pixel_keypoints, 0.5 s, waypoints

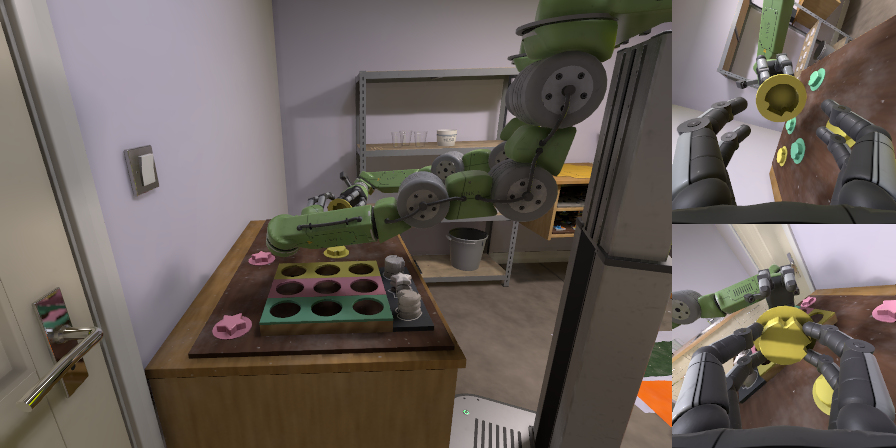R 20 -46 1044, -37 42 -83, -77 36 53, 42, tips 19 -30 146, 18 29 146, -18 31 146, -18 -29 146. L -13 -24 979, 40 -20 89, 31 95 7, 82, tips 19 49 147, 18 -49 147, -18 -49 147, -18 49 147. Base. Camera 456, -3 -95 -33

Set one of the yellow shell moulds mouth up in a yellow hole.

R516457496507466496496476487t500508498i500490498m500487497r500511497 L476497520502504520489451509t500500500i500500500m500500500r500500500 B500500500
